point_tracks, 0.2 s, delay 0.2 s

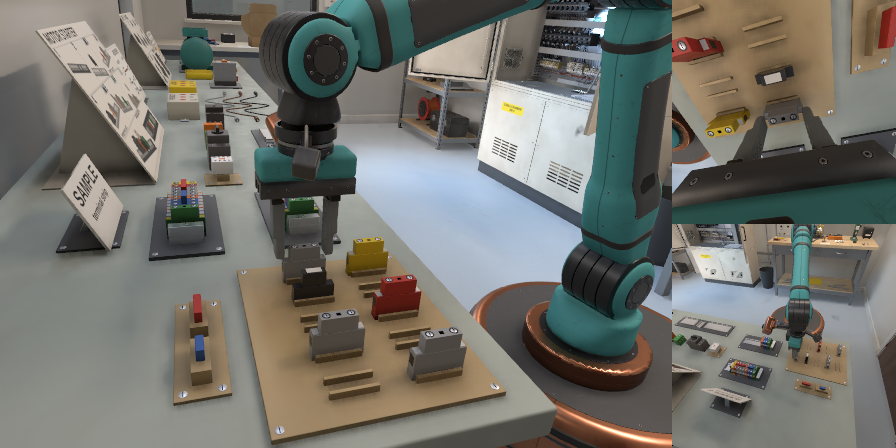R -40 26 574, -5 91 42, -96 8 -28, 50. Camera 312, 5 -91 -42
0: (304.6, 150.6, 0.524)
1: (329.5, 241.7, 0.584)
2: (274.7, 246.8, 0.565)

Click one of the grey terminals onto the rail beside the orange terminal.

0: (304.6, 151.1, 0.525)
1: (320.5, 242.9, 0.582)
2: (283.5, 246.2, 0.568)
